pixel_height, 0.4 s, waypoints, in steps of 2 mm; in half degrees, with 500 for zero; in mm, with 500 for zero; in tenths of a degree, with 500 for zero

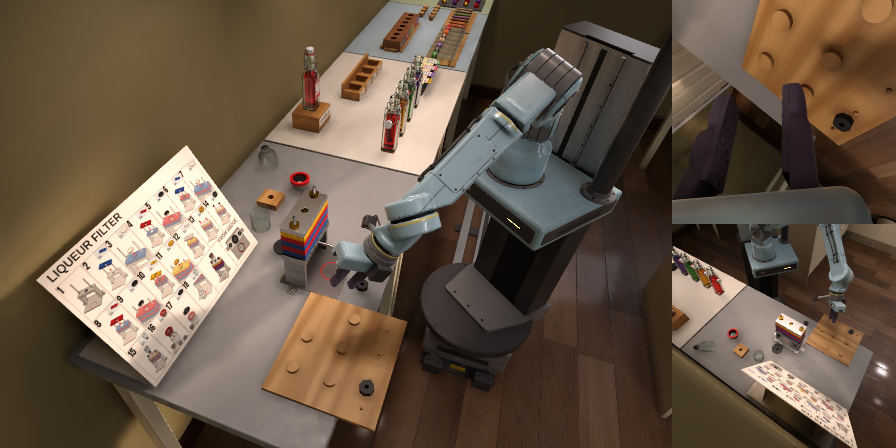R 38 681 550, -51 86 -6, 82 51 28, 31. Base. Camera 1689, 1 69 72, 100 -1 0

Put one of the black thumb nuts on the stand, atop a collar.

R373326482464552475511 B500500500
